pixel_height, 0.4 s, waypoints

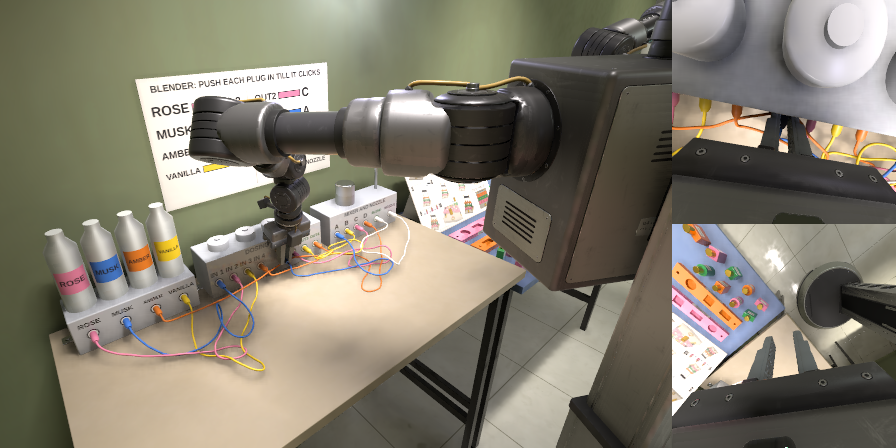R 529 341 883, 0 100 0, 22 0 -98, 26. L -147 542 880, -16 97 20, 78 0 63, 12. Camera 590, -1 45 89, 100 2 0

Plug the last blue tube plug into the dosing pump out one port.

R558179249500500500500 L282256047501499501514
